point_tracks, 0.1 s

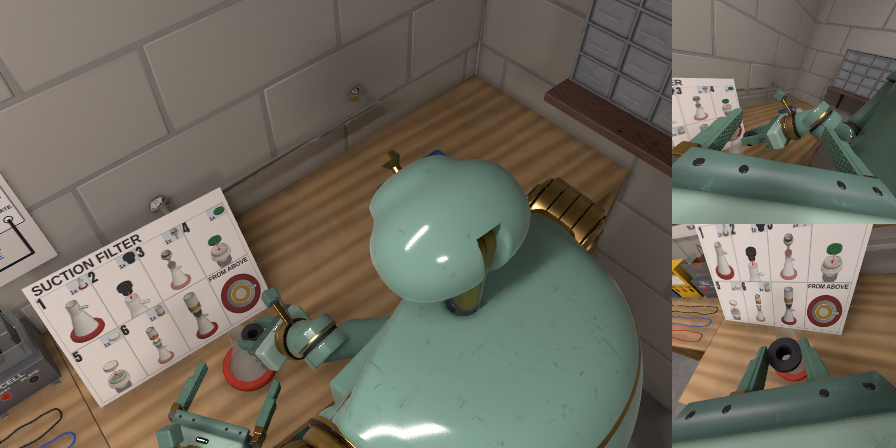R -155 205 1144, -63 8 78, 53 -68 50, 42. L -148 234 916, 30 -71 64, 95 17 -26, 110. Camera 1187, -7 -63 -77
0: (288.3, 336.7, 1.051)
1: (241.6, 345.9, 1.128)
2: (261.8, 320.1, 1.160)
10: (201.0, 456.3, 0.840)
11: (276.4, 390.2, 0.900)
12: (197.2, 369.9, 0.933)

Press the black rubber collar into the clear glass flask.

0: (273.3, 328.9, 1.067)
1: (229.2, 337.1, 1.145)
2: (247.4, 314.5, 1.174)
10: (201.0, 456.2, 0.840)
11: (276.4, 390.1, 0.900)
12: (197.2, 369.8, 0.933)
